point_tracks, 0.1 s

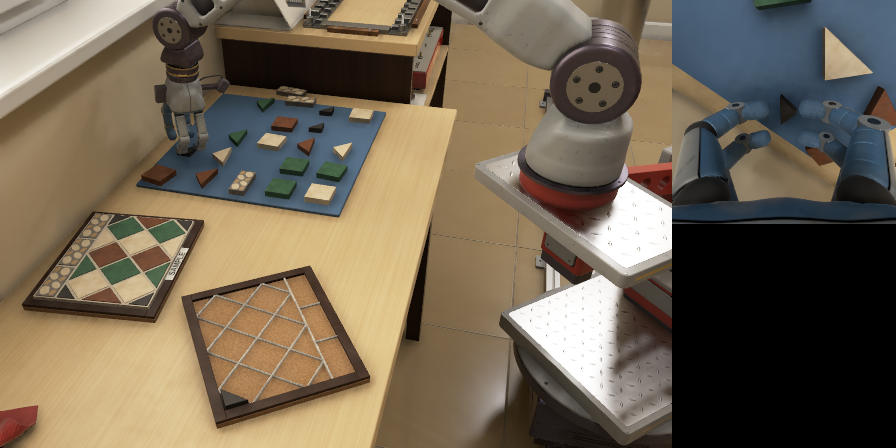R -304 -160 1310, -11 78 61, 46 59 -67, 29, tips 18 -22 131, 18 23 131, -18 23 130, -18 -23 130. Base. Camera 670, 0 -81 -59
0: (182.1, 89.5, 1.237)
1: (180.3, 137.6, 1.326)
2: (187.8, 149.9, 1.294)
3: (0.018, -0.022, 0.131)
4: (0.018, 0.023, 0.131)
5: (-0.018, 0.023, 0.130)
6: (-0.018, -0.023, 0.130)
base: (0.000, 0.000, 0.000)

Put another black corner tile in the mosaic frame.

0: (182.7, 91.9, 1.242)
1: (181.7, 140.7, 1.329)
2: (187.6, 151.0, 1.301)
3: (0.018, -0.018, 0.131)
4: (0.018, 0.018, 0.131)
5: (-0.018, 0.018, 0.130)
6: (-0.018, -0.018, 0.130)
